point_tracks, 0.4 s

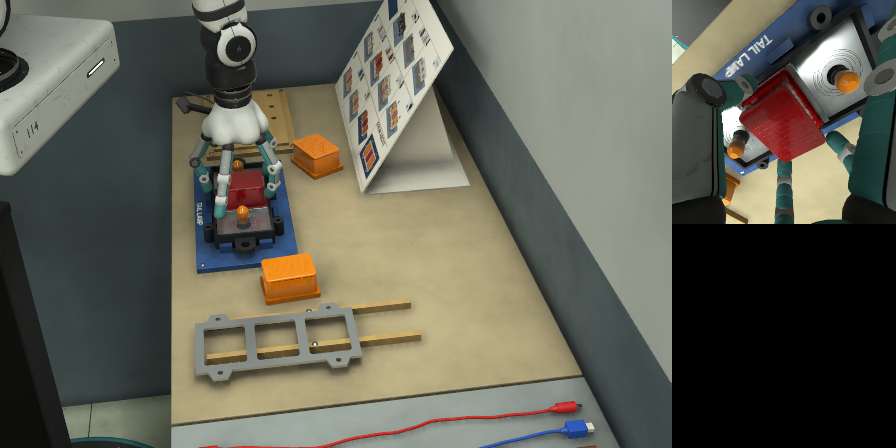R -160 -72 1585, 1 82 57, 99 -9 11, 94, tips 0 -53 149, 112 -36 130, 33 46 149, -32 45 148, -112 -36 130. Base. Camera 901, -3 -82 -57
0: (233.5, 115.5, 1.517)
1: (204.1, 182.3, 1.579)
2: (272.8, 176.7, 1.592)
3: (0.000, -0.053, 0.149)
4: (0.112, -0.036, 0.130)
5: (0.033, 0.046, 0.149)
6: (-0.032, 0.045, 0.148)
7: (-0.112, -0.036, 0.130)
base: (0.000, 0.000, 0.000)

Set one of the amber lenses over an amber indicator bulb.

0: (233.5, 115.5, 1.516)
1: (202.4, 182.5, 1.579)
2: (274.4, 176.6, 1.592)
3: (0.000, -0.057, 0.147)
4: (0.114, -0.037, 0.128)
5: (0.034, 0.047, 0.148)
6: (-0.034, 0.046, 0.147)
7: (-0.114, -0.037, 0.128)
